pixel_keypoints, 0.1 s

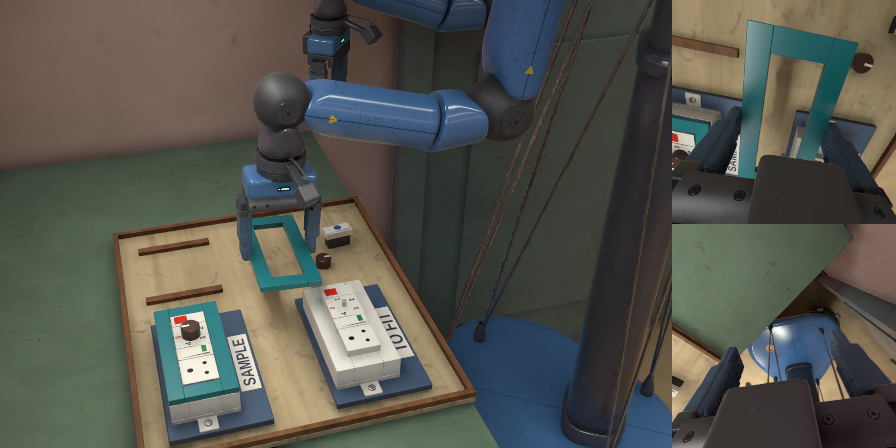R -12 -242 1517, 0 84 55, 34 -51 79, 94. L -83 30 1167, -6 84 53, 96 -10 26, 85. Base. Camera 775, 0 -84 -55

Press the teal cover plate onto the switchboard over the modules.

R492213500 L467440466498544468434558471 B500500500
